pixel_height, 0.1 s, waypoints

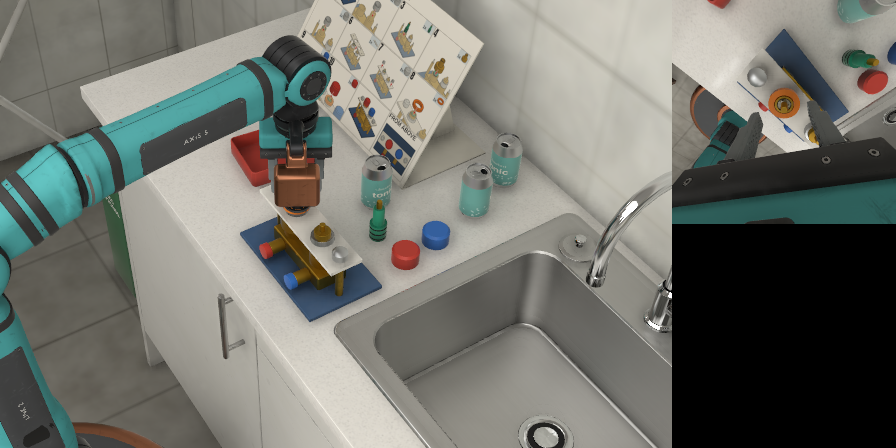R -45 1187 1283, 0 100 0, 100 0 4, 58. Camera 1335, 1 71 71, 100 -2 0

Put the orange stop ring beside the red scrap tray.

R295185142499498500500
